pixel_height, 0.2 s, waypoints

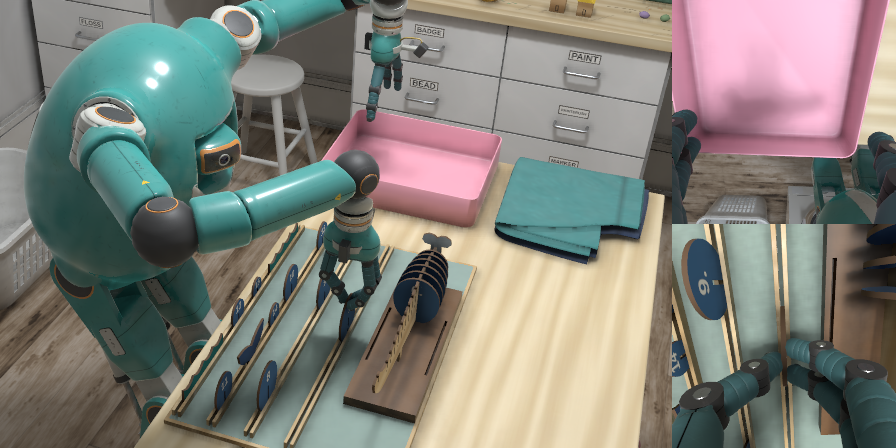R 59 967 1203, 1 100 2, 95 0 -32, 0, tips 0 -8 146, 12 9 147, -12 8 147. L 128 873 1728, 1 100 0, -34 0 -94, 126, tips 0 75 145, 12 -74 147, -12 -74 147. Base. Camera 1062, 2 57 82, 100 -4 0

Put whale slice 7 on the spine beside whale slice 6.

R349287111500499500500t500522486i500482491m500481490 L381097189 B500500500
